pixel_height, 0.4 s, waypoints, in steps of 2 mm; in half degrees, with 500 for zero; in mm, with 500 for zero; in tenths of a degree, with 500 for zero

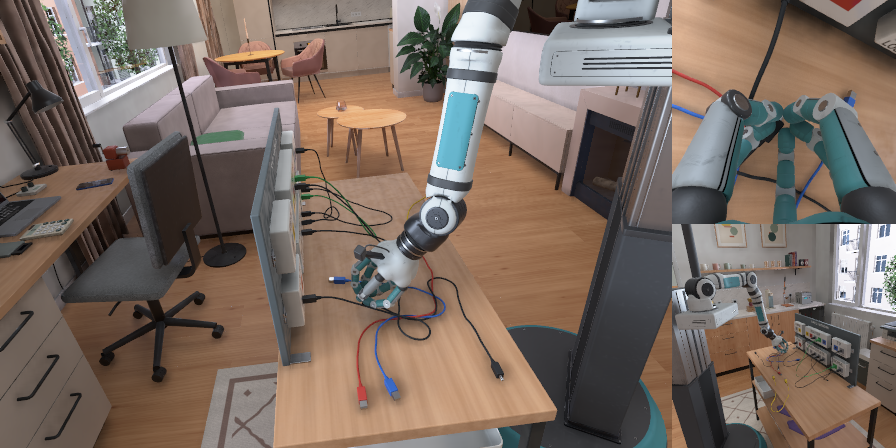R 10 552 685, -60 79 14, 46 19 87, 14, tips 0 -15 144, 12 -4 142, 8 11 142, -7 15 144, -14 -8 143. Base. Camera 1410, -4 48 87, 100 9 0

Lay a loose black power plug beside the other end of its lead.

R363291430500500500486t500502499i496501498m498497499r502492497l506505498
